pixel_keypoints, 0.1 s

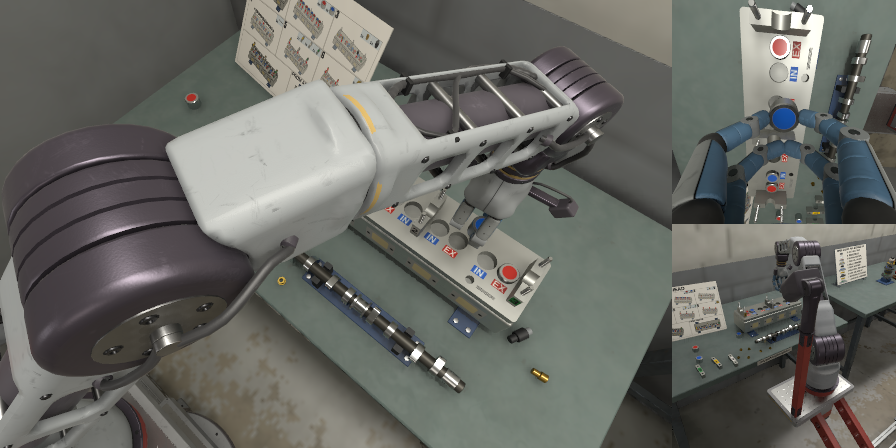R 212 -8 587, 0 43 91, -56 75 -35, 29, tips 19 -22 146, 18 23 146, -18 6 141, -18 -6 141. Base. Camera 1639, -1 -42 -91

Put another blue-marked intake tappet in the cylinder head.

R681461551654504536644527547t500519493i500473490m500493497r500507497
